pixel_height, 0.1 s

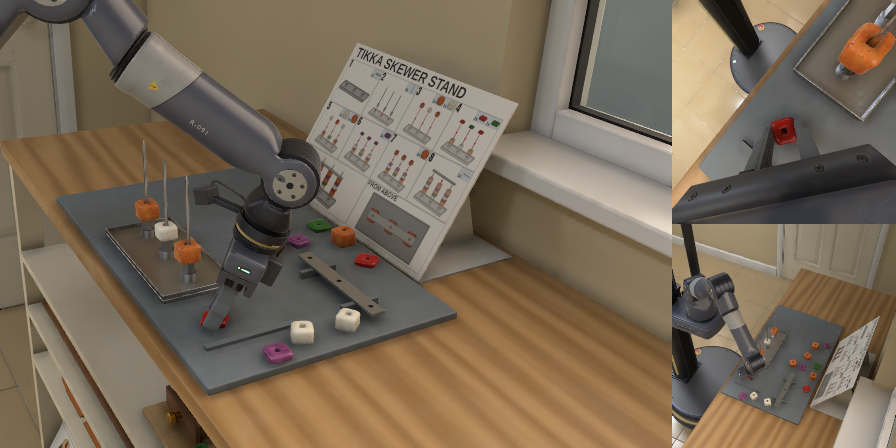R -124 558 919, -41 91 3, 4 -1 100, 31. Base. Camera 585, 2 42 91, 100 -6 0

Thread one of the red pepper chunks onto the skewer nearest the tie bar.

R215307034500500500498 B500500500
